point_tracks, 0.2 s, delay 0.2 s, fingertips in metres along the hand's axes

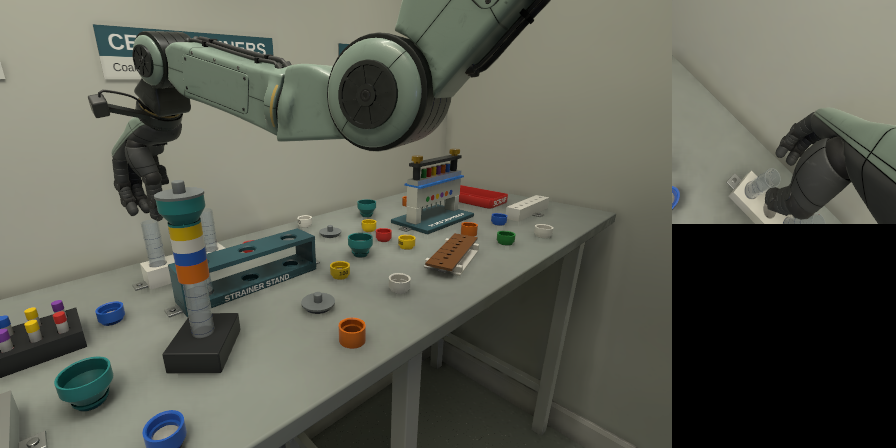R -334 -30 654, 3 94 33, -77 -18 61, 45, tips 20 24 149, 31 88 150, 8 88 150, -14 48 80. Base. Camera 320, -3 -94 -33
0: (131.5, 136.8, 0.615)
1: (154.6, 209.2, 0.634)
2: (137.8, 203.4, 0.674)
3 thumb: (0.020, 0.024, 0.149)
4 index: (0.031, 0.088, 0.150)
5 middle: (0.008, 0.088, 0.150)
6 ring: (-0.014, 0.048, 0.080)
base: (0.000, 0.000, 0.000)

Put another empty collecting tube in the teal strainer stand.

0: (132.3, 140.5, 0.615)
1: (155.3, 212.7, 0.635)
2: (138.4, 206.5, 0.675)
3 thumb: (0.020, 0.025, 0.149)
4 index: (0.031, 0.087, 0.150)
